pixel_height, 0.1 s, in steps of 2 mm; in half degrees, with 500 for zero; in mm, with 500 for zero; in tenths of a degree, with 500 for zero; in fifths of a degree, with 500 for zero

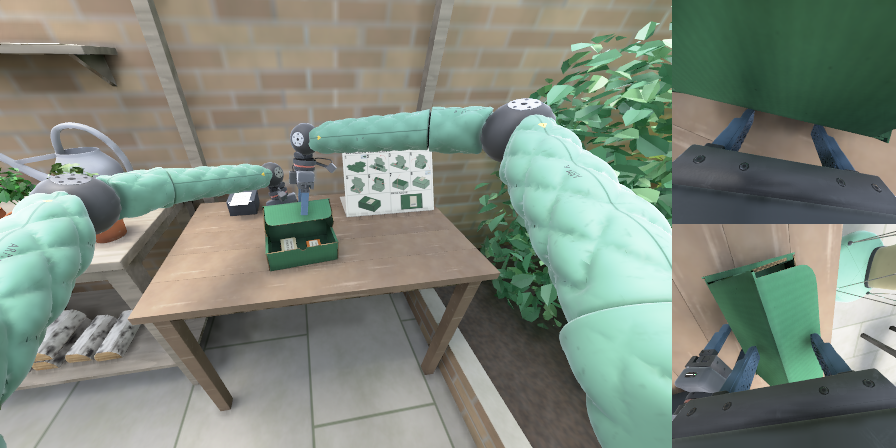R -107 392 656, -9 97 -23, 24 -20 -95, 72. L -170 532 743, 31 91 -27, -94 24 -24, 80. Base. Head -9 34. Camera 1385, 0 57 82, 100 0 0

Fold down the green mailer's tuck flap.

R302206495500500500499 L291226426500500500500 B500500500 E500500
